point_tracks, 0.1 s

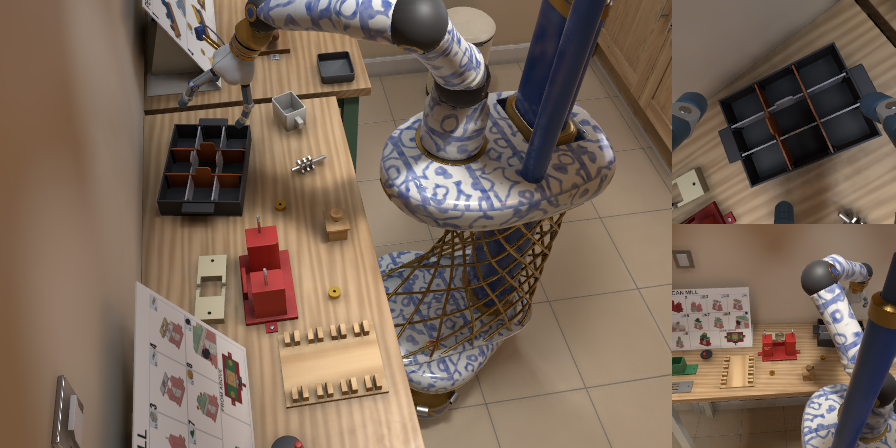R -256 -260 1448, -50 52 69, 73 -17 66, 125, tips 0 -71 147, 61 35 147, -61 35 147. Base. Camera 1183, 1 -63 -77
0: (235.6, 59.7, 1.365)
1: (182.3, 100.9, 1.400)
2: (241.2, 97.2, 1.496)
3: (0.000, -0.071, 0.147)
4: (0.061, 0.035, 0.147)
5: (-0.061, 0.035, 0.147)
base: (0.000, 0.000, 0.000)

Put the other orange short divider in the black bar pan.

0: (236.6, 58.1, 1.365)
1: (179.7, 99.7, 1.395)
2: (245.5, 95.4, 1.501)
3: (0.000, -0.080, 0.147)
4: (0.071, 0.041, 0.146)
5: (-0.071, 0.041, 0.146)
